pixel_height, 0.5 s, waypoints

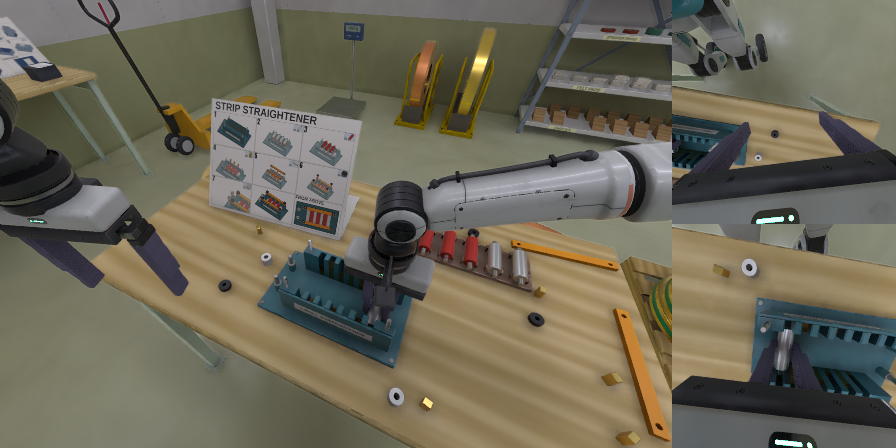R 80 476 234, 0 100 0, -92 0 40, 28. L -304 338 210, 0 100 0, -100 0 10, 128. Base. Camera 518, 0 72 70, 100 0 0

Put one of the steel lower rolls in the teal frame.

R376307041500500500515 L134280180 B500500500
